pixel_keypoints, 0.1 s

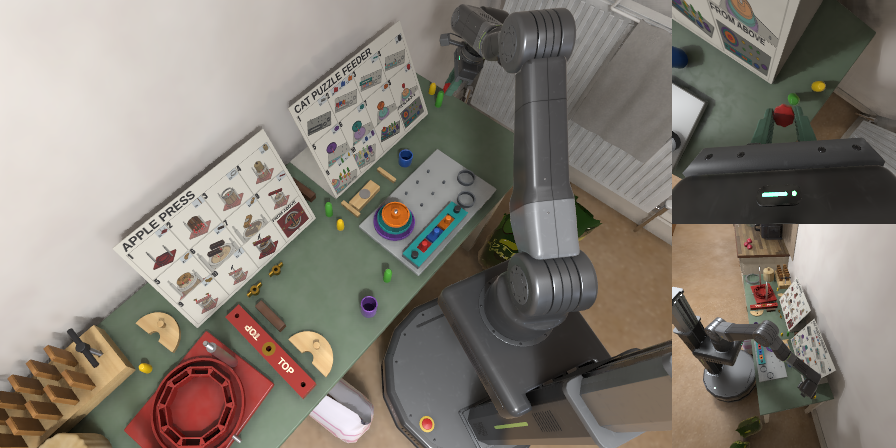R 338 -407 1284, -23 41 88, 9 -89 44, 28. Base. Camera 1068, -3 -45 -89

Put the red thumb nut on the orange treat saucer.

R629265479609317483609309474 B500500500
